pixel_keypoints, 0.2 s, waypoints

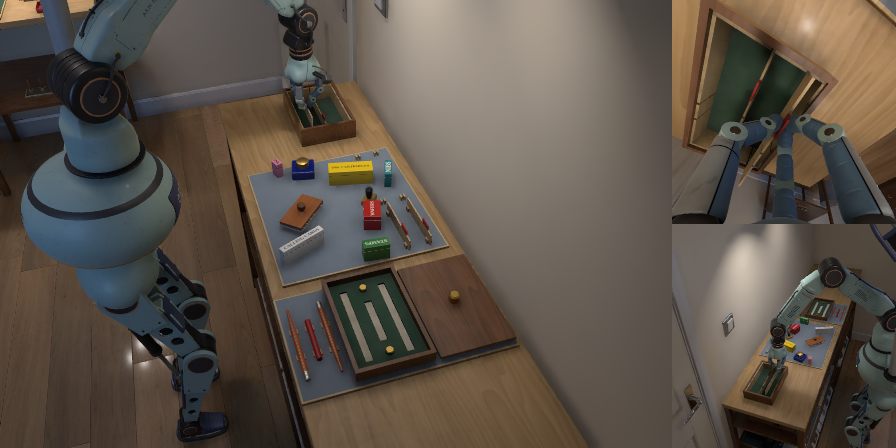R -83 -327 1638, 3 68 73, -96 22 -17, 0, tips 0 -10 147, 6 4 146, -5 4 146. Base. Camera 952, -3 -74 -67

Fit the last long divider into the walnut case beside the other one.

R465262501471319500467320501t500511494i489493492m512492492 B500500500
